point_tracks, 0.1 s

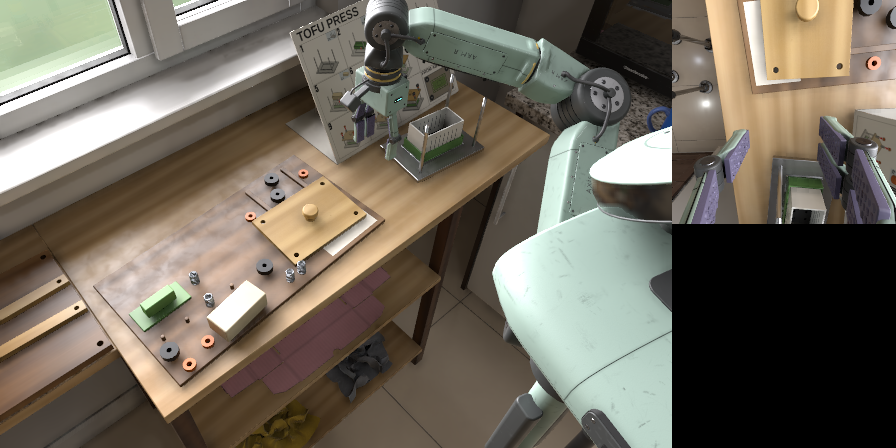R 79 -158 1047, 0 65 76, -63 -59 50, 63. Base. Camera 864, 1 -65 -76
0: (380.5, 87.4, 0.955)
1: (391.4, 151.5, 1.026)
2: (362.1, 128.9, 1.068)
base: (0.000, 0.000, 0.000)

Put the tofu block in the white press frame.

0: (360.2, 106.4, 0.938)
1: (373.3, 169.9, 1.009)
2: (343.1, 146.9, 1.050)
